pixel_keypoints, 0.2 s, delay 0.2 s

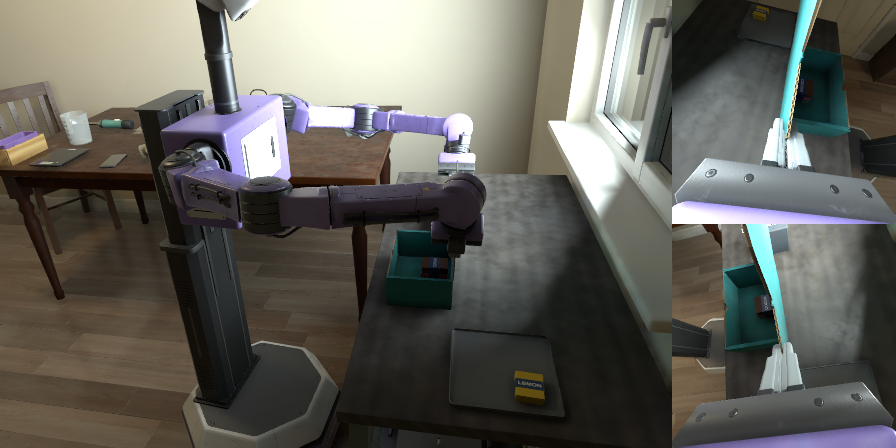R 248 53 1068, 16 46 87, 98 5 -20, 2. L 315 -67 1359, -11 95 -28, -98 -5 21, 6. Base. Camera 746, -6 -88 -46

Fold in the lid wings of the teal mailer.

R611496505610535502617537502 L612399502611460500618461502 B500500500
